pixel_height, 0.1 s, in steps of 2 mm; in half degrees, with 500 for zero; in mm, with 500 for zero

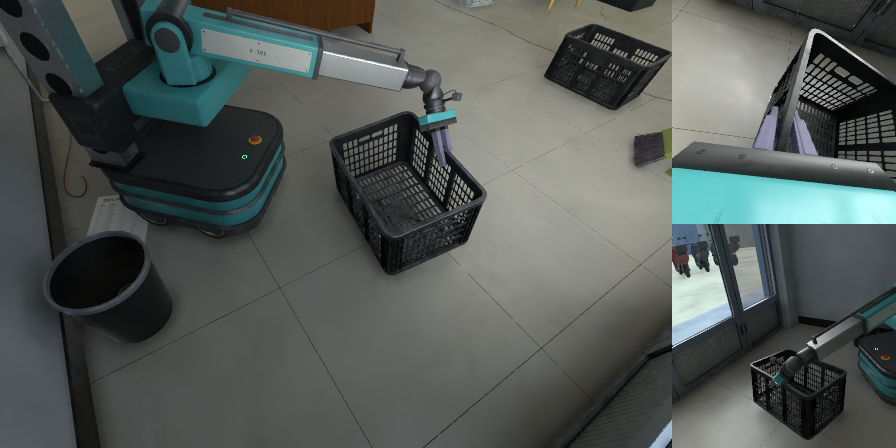R 411 742 891, 28 73 -63, -84 -12 -52, 22. Camera 1032, 4 78 63, 100 -5 0

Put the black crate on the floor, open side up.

R445160147497500504478
